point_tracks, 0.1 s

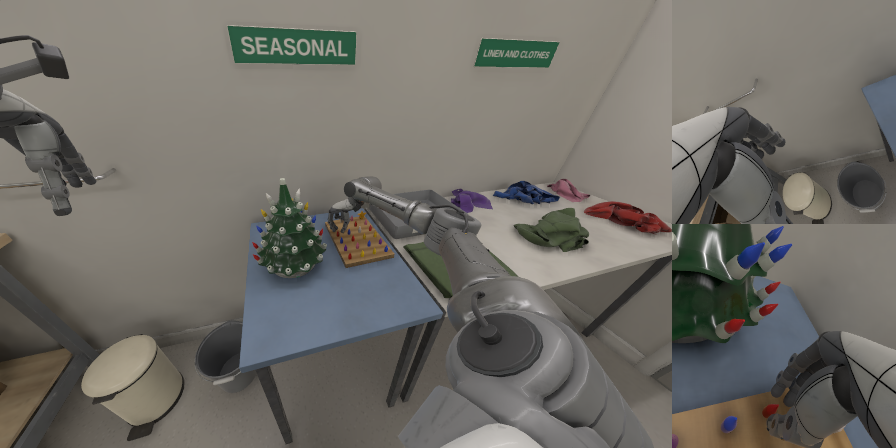R 12 21 944, 0 84 54, -88 -26 39, 17, tips 16 34 134, 26 68 135, 6 68 135, -11 44 71. L -406 -53 349, 0 84 55, 61 43 -67, 104, tips 9 10 133, 25 -112 135, 6 -113 135, -11 -113 131. Base. Head -37 33. Camera 591, 0 -84 -55
0: (338.2, 202.7, 0.879)
1: (341.9, 229.1, 0.937)
2: (334.0, 226.8, 0.951)
3: (0.016, 0.034, 0.134)
4: (0.026, 0.068, 0.135)
5: (0.006, 0.068, 0.135)
6: (-0.011, 0.044, 0.071)
10: (14.4, 101.8, 0.284)
11: (66.8, 204.1, 0.308)
12: (80.3, 177.2, 0.390)
13: (0.009, 0.010, 0.133)
14: (0.025, -0.112, 0.135)
15: (0.006, -0.113, 0.135)
16: (-0.011, -0.113, 0.131)
base: (0.000, 0.000, 0.000)
head: (-0.652, 0.575)

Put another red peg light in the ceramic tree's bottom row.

0: (338.1, 206.0, 0.887)
1: (341.1, 231.8, 0.946)
2: (334.7, 229.9, 0.958)
3: (0.017, 0.038, 0.134)
4: (0.026, 0.064, 0.135)
5: (0.007, 0.063, 0.135)
10: (14.3, 101.8, 0.284)
11: (66.9, 204.1, 0.308)
12: (80.4, 177.2, 0.390)
